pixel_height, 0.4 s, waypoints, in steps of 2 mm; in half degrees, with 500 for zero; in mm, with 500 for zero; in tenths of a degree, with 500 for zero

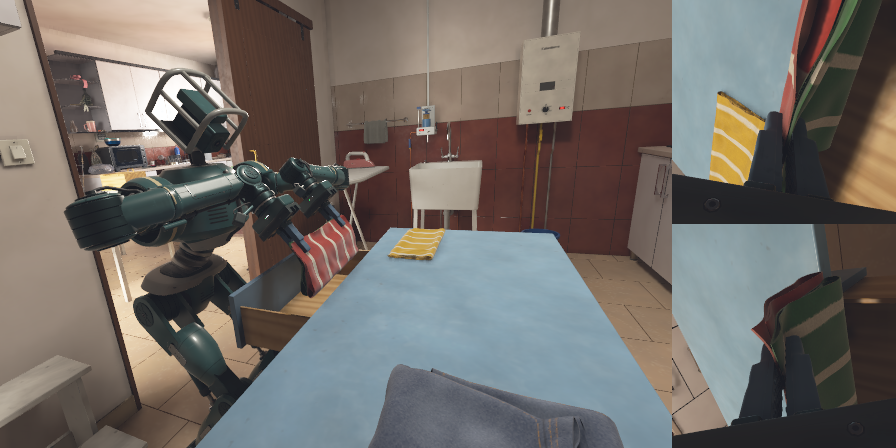R -95 245 725, 60 76 -26, -70 65 30, 5. L -9 246 930, 60 75 -26, -69 66 31, 5. Base. Camera 1172, -2 25 97, 100 8 0

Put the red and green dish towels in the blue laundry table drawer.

R320241453499500496495 L349220452499500497495
